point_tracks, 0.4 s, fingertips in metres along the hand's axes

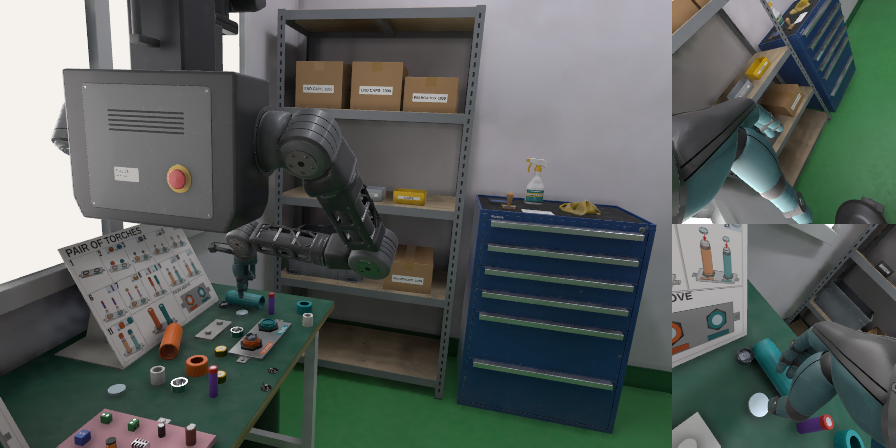R -275 192 1290, -4 97 23, -13 -23 96, 34, tips 15 22 124, 24 70 126, 6 72 125, -10 40 66. L -223 -225 1518, -5 97 23, -77 11 -63, 96, tips 15 12 123, 21 -106 124, 4 -106 125, -13 -107 122. Base. Camera 563, 4 -97 -22
0: (240.3, 249.3, 1.263)
1: (240.1, 292.3, 1.264)
2: (241.5, 285.4, 1.316)
3 thumb: (0.015, 0.022, 0.124)
4 index: (0.024, 0.070, 0.126)
5 middle: (0.006, 0.072, 0.125)
6 ring: (-0.010, 0.040, 0.066)
10: (270.7, 121.6, 1.490)
11: (255.1, 157.7, 1.481)
12: (284.2, 157.2, 1.554)
13 thumb: (0.015, 0.012, 0.123)
14 index: (0.021, -0.106, 0.124)
15 middle: (0.004, -0.106, 0.125)
16 ring: (-0.013, -0.107, 0.122)
base: (0.000, 0.000, 0.000)

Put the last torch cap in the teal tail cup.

0: (231.8, 247.5, 1.280)
1: (236.9, 289.4, 1.286)
2: (227.3, 283.6, 1.327)
3 thumb: (0.015, 0.021, 0.124)
4 index: (0.024, 0.072, 0.126)
5 middle: (0.006, 0.073, 0.125)
10: (270.7, 121.6, 1.490)
11: (255.1, 157.6, 1.481)
12: (284.2, 157.2, 1.554)
